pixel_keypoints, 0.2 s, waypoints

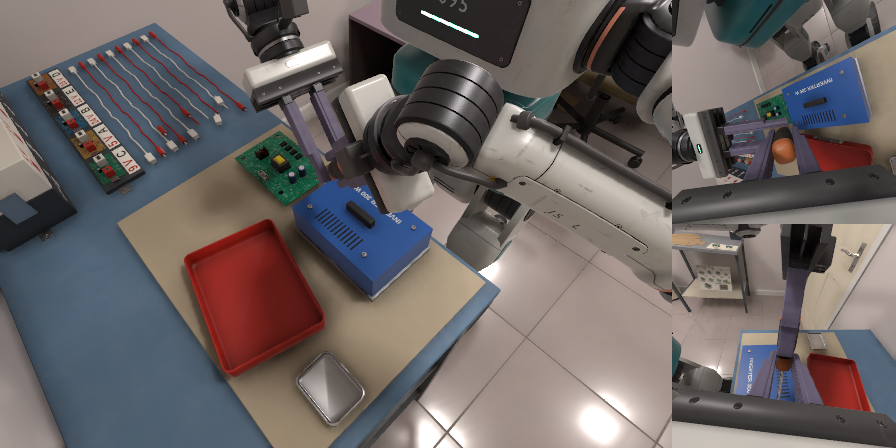R -2 -79 552, 42 90 13, -86 44 -25, 27. L 7 -78 526, -29 0 96, 42 90 12, 29. Base. Camera 614, -5 -57 -82

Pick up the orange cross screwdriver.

R462301500521401507473434491 L538390500508424497501404503 B500500500
